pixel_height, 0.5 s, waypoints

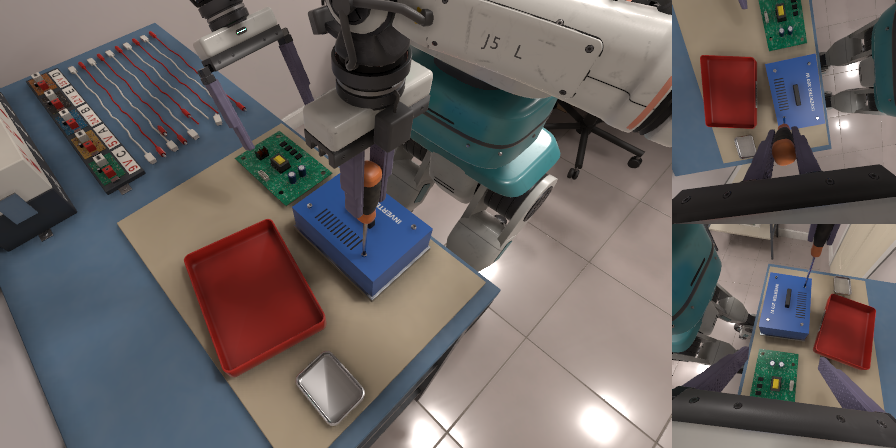R -121 442 526, 33 87 -37, -74 1 -67, 128. L 19 388 309, -1 100 0, 77 1 63, 29. Base. Camera 614, -4 82 57, 100 5 0

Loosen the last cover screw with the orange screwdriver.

R279122172 L365198224500373500471 B500500500
